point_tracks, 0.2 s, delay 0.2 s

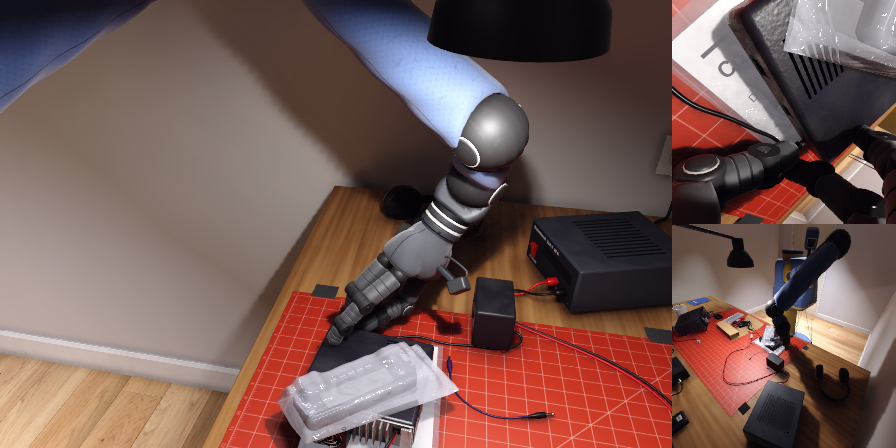R 45 147 823, -53 78 32, -67 -16 -73, 16, tips 0 1 168, 15 72 184, -15 8 172. Camera 571, 0 -87 -50
0: (413.0, 261.0, 0.785)
1: (373.2, 324.0, 0.836)
2: (357.7, 323.2, 0.809)
3: (0.000, 0.001, 0.168)
4: (0.015, 0.072, 0.184)
5: (-0.015, 0.008, 0.172)

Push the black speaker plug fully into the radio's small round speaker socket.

0: (398.7, 250.6, 0.796)
1: (368.4, 322.8, 0.830)
2: (359.0, 322.6, 0.815)
3: (0.000, 0.026, 0.147)
4: (0.015, 0.059, 0.186)
5: (-0.015, -0.011, 0.163)
